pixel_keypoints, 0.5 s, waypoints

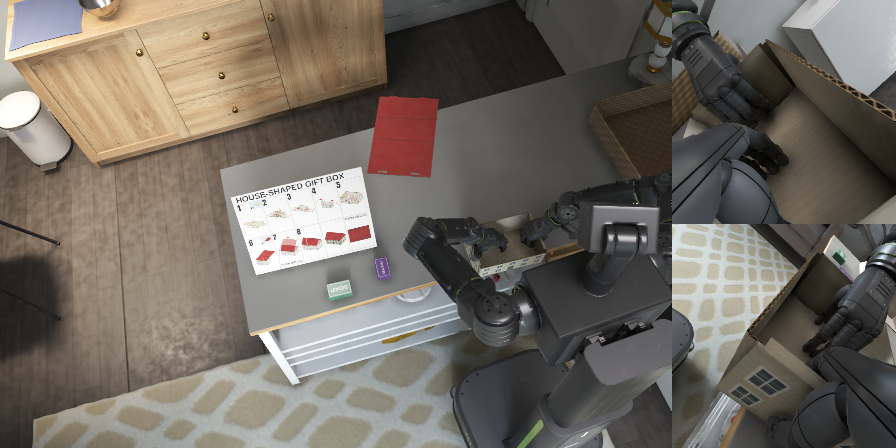R 648 63 1918, 25 47 85, -96 23 15, 8, tips 13 33 102, 18 51 105, 4 55 103, -10 59 101, -23 57 92. L 506 90 1932, 11 49 86, -96 26 -3, 60, tips 12 -3 104, 18 -75 105, 4 -75 105, -11 -75 102, -23 -78 91. Base. Camera 2518, -12 -50 -86

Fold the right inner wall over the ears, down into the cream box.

R708499498700526500695527498t502521490i499484494m500495499r500497500l500499500 L657517505641547504661539505t500499500i500500500m500504502r500501500l500500500 B500500500
